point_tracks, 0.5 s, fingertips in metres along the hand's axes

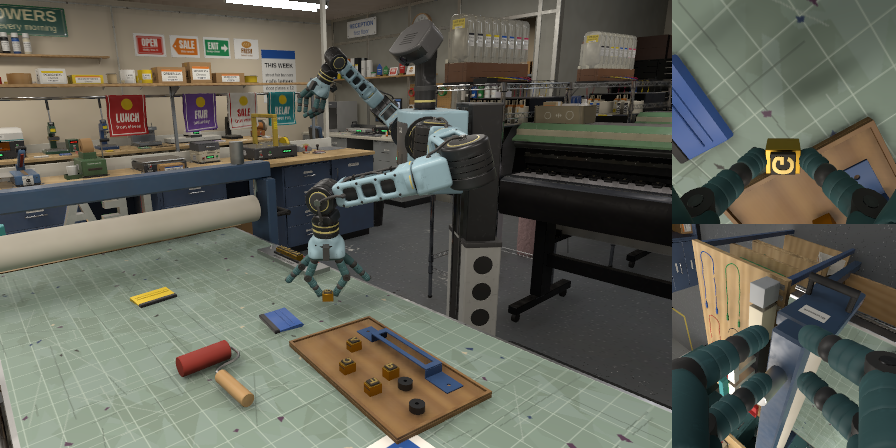R -111 -418 1794, -50 74 45, 65 66 -38, 18, tips 19 -17 131, 19 17 131, -19 17 131, -19 -17 131. L -18 146 1118, 3 92 38, 100 -3 -1, 112, tips 19 92 115, 19 -92 115, -19 -19 132, -19 18 131. Base. Camera 514, -3 -97 -26
0: (320.8, 82.8, 1.740)
1: (301.9, 107.9, 1.801)
2: (308.3, 113.8, 1.787)
3 thumb: (0.019, -0.017, 0.131)
4 index: (0.019, 0.017, 0.131)
5 middle: (-0.019, 0.017, 0.131)
6 ring: (-0.019, -0.017, 0.131)
10: (325.3, 238.5, 1.072)
11: (355.4, 285.0, 1.117)
12: (298.8, 286.4, 1.118)
13 thumb: (0.019, 0.092, 0.115)
14 index: (0.019, -0.092, 0.115)
15 middle: (-0.019, -0.019, 0.132)
16 ring: (-0.019, 0.018, 0.131)
base: (0.000, 0.000, 0.000)

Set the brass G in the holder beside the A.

0: (320.8, 82.9, 1.741)
1: (301.9, 108.0, 1.802)
2: (308.3, 113.9, 1.787)
4 index: (0.019, 0.017, 0.132)
5 middle: (-0.019, 0.017, 0.132)
6 ring: (-0.019, -0.016, 0.130)
10: (314.1, 223.5, 1.202)
11: (339.1, 263.8, 1.262)
12: (289.2, 268.7, 1.234)
13 thumb: (0.019, 0.092, 0.116)
15 middle: (-0.019, -0.008, 0.128)
16 ring: (-0.019, 0.007, 0.128)
